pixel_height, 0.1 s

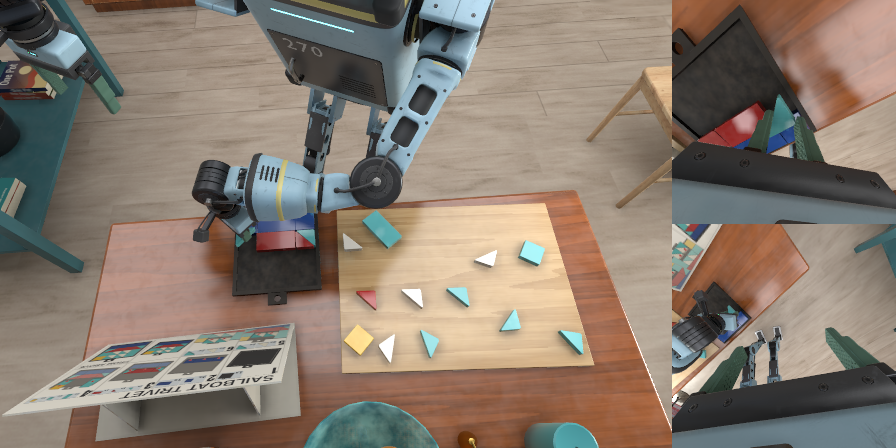R -451 510 516, 0 100 0, -91 0 41, 110. L -249 854 416, 1 100 0, -75 1 66, 30. Camera 918, -2 89 45, 100 2 0

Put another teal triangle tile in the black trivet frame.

R084094408 L239232054500500500495
